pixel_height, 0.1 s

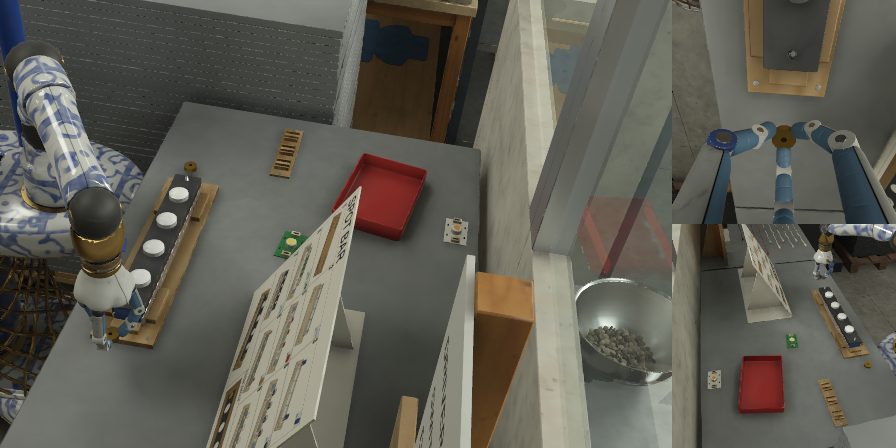R -268 1040 897, 0 100 -1, 83 -1 -56, 21, tips 0 -18 146, 15 9 146, -17 10 146. Base. Camera 1110, 6 65 76, 100 -10 0

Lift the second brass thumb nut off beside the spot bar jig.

R107341057500552500485t500512494i484493491m516491491 B500500500
